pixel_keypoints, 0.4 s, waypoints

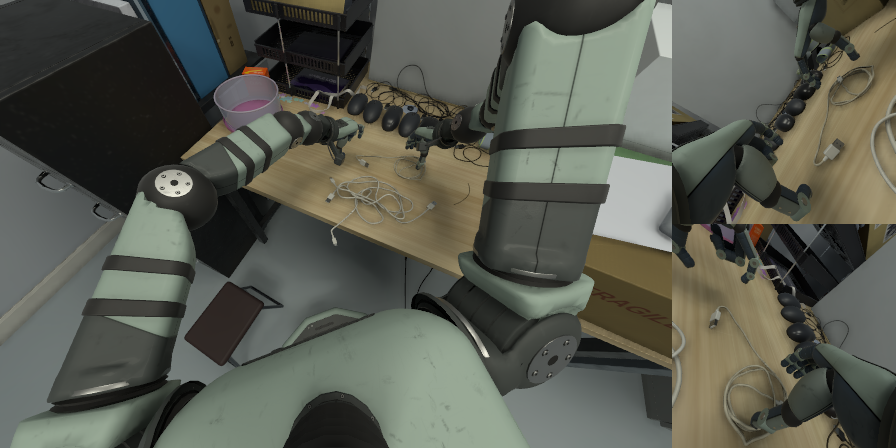R 226 -199 651, -10 48 87, -18 -87 46, 67, tips 13 -1 104, 17 79 105, 3 79 106, -10 80 102. L 46 -229 656, 21 25 94, -66 75 -5, 41, tips 13 -2 98, 13 -75 99, 5 -36 62, -8 -34 55. Camera 1283, 0 -48 -88

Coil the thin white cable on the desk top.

R594342512589407522564392486t500501500i500500500m500500500r500500500 L507339500507395500522370500t500500500i500499499m500500500r500500499
